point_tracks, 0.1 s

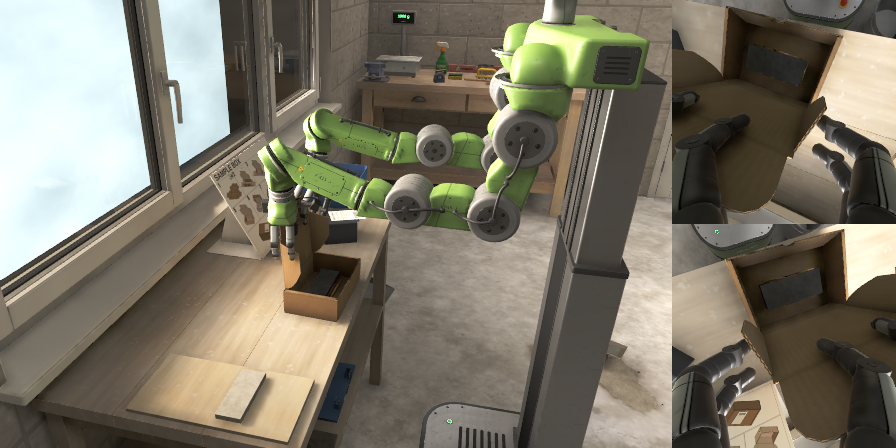R -75 -21 1516, -14 96 23, -52 13 -85, 71, tips 19 -43 147, 18 44 147, -18 43 147, -18 -43 147. L -126 48 1366, 1 76 64, -3 64 -76, 73, tips 19 43 147, 18 -46 147, -18 -43 146, -18 43 146. Base. Camera 822, 0 -90 -43
0: (313.8, 173.1, 1.488)
1: (317.2, 213.5, 1.554)
2: (299.0, 217.3, 1.477)
3: (0.019, -0.043, 0.147)
4: (0.018, 0.044, 0.147)
5: (-0.018, 0.043, 0.147)
6: (-0.018, -0.043, 0.147)
10: (281.7, 204.6, 1.289)
11: (283.2, 254.8, 1.330)
12: (286.9, 230.0, 1.402)
13: (0.019, 0.043, 0.147)
14: (0.018, -0.046, 0.147)
15: (-0.018, -0.043, 0.146)
16: (-0.018, 0.043, 0.146)
base: (0.000, 0.000, 0.000)

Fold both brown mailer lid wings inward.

0: (308.0, 170.6, 1.465)
1: (312.7, 209.5, 1.540)
2: (297.8, 216.8, 1.462)
3: (0.019, -0.041, 0.147)
4: (0.018, 0.043, 0.147)
10: (275.5, 195.3, 1.270)
11: (276.6, 245.7, 1.314)
12: (285.9, 222.6, 1.380)
13: (0.019, 0.040, 0.147)
14: (0.018, -0.044, 0.147)
